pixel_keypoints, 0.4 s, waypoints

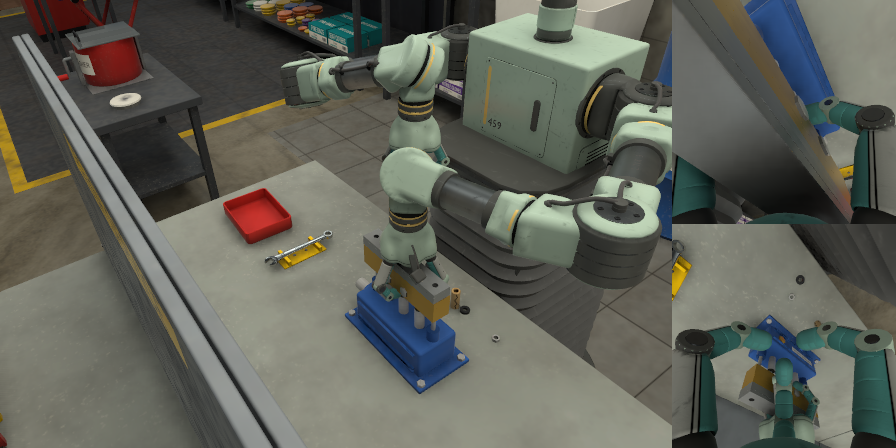R 147 -70 1002, 7 79 60, 75 36 -56, 27, tips 0 -21 133, 19 11 133, -18 11 132. L 124 114 922, 8 79 61, -83 39 -40, 30, tips 0 23 133, 20 -11 132, -20 -11 132. Base. Camera 777, -7 -79 -60

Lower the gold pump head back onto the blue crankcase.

R577358501567438499585448502t500500500i500500500m501500500 L569516500559604500579587498t500497497i500505497m500504497 B500500500
